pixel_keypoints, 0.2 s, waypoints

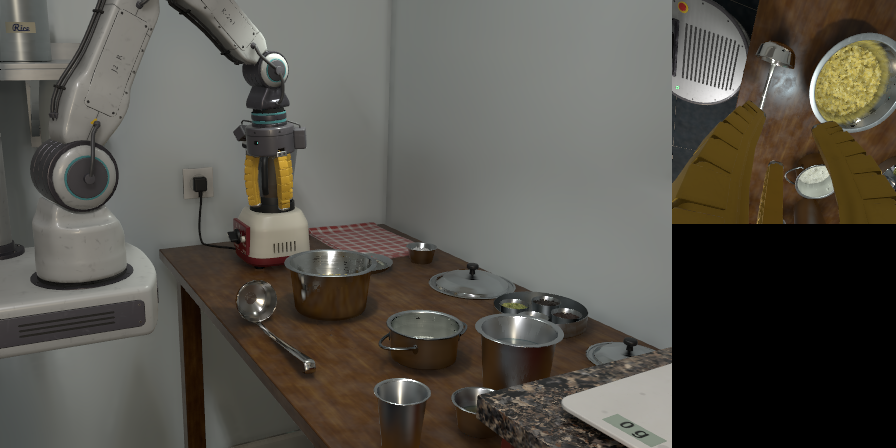R -114 -40 1324, 4 96 29, 51 -27 82, 52. Camera 542, 1 -97 -25

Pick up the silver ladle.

R439389487440492486448478489
